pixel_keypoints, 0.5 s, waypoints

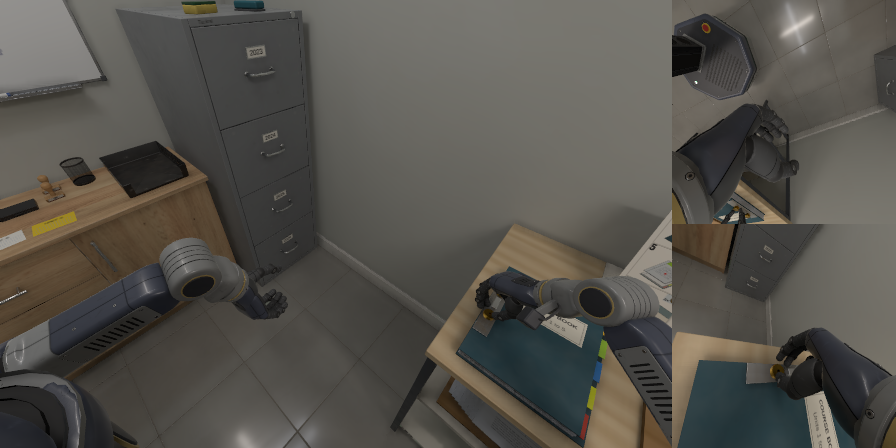R 347 193 602, 0 74 67, -33 -64 70, 16, tips 13 36 122, 24 68 126, 6 67 125, -10 40 65, -21 39 58. L -136 129 600, 49 -18 85, 17 -94 -30, 47, tips 15 -16 124, 21 -78 125, 4 -78 125, -13 -78 122, -28 -80 109. Base. Camera 596, 0 -75 -66

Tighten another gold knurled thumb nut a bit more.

R680574499666639487647610506t504485503i499500500m500500500r500500502l500500500 L394620500440567501437602498t500500500i500500500m500500500r500500500l500500500 B500500500
